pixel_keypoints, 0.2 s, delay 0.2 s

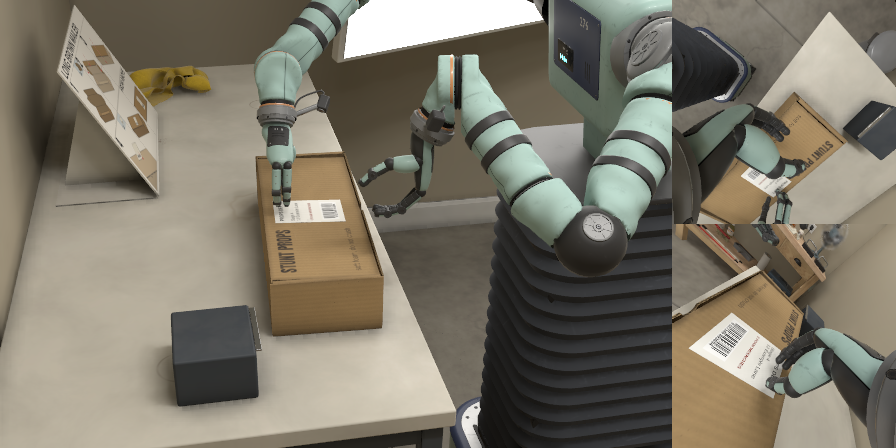R -85 -48 1520, 0 88 48, -2 48 -88, 22, tips 13 22 105, 18 57 105, 4 57 105. L 55 -41 1339, -90 43 11, -42 -76 -49, 40, tips 13 -13 104, 18 -66 105, 4 -66 105. Base. Camera 818, 0 -87 -49

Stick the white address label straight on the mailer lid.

R463297525465385531464410516t500486500i500514501m500513500 L613402500529428499546480501t500500500i500500500m500500500 B500500500
